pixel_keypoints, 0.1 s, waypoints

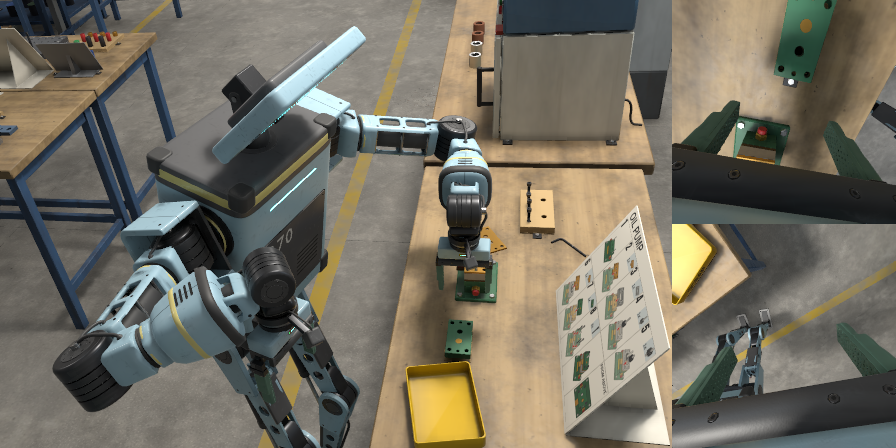R -78 246 1167, 11 80 59, -52 55 -65, 110. L 294 139 1591, 11 80 58, -97 -4 24, 93. Base. Camera 1196, -11 -80 -59

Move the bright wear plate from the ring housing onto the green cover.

R442640501474678500431758500 L631482521607542520655546521 B500500500
